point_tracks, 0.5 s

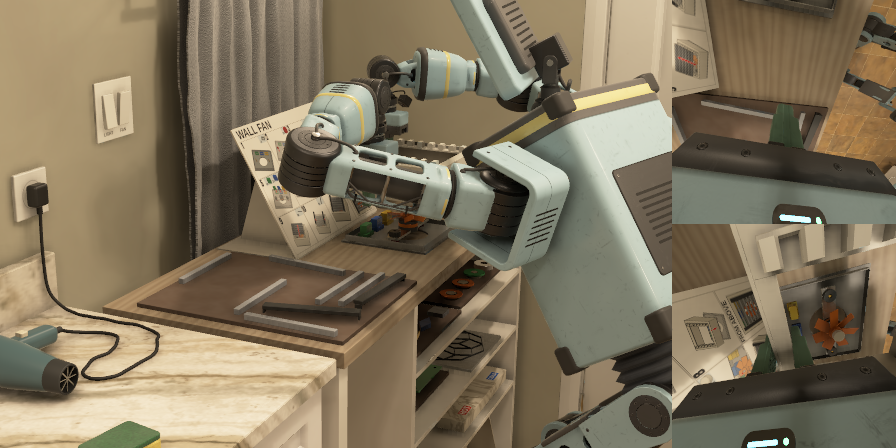R 103 -141 2456, -1 96 29, 89 14 -44, 21. L 65 -50 2143, 1 96 29, 85 14 -50, 0. Base. Camera 706, 0 -96 -28
0: (381.3, 110.0, 2.421)
1: (372.1, 160.6, 2.464)
2: (388.1, 162.7, 2.447)
10: (367.4, 139.5, 2.109)
11: (371.9, 198.9, 2.138)
12: (363.3, 197.6, 2.149)
base: (0.000, 0.000, 0.000)

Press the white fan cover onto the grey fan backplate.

0: (367.7, 138.9, 2.386)
1: (363.2, 190.5, 2.424)
2: (371.2, 191.5, 2.415)
10: (367.4, 139.6, 2.109)
11: (372.0, 199.0, 2.138)
12: (363.2, 197.7, 2.148)
